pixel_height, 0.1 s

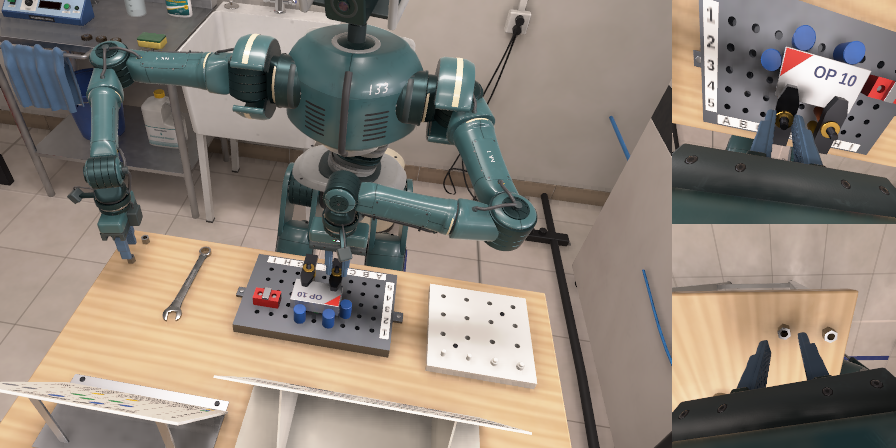R -425 846 803, 0 100 -1, -5 1 100, 35. L 40 800 715, 0 100 0, -99 0 15, 21. Base. Camera 874, 3 68 73, 100 -5 0

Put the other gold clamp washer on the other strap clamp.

R127247024500501500500 L336268074500500500479
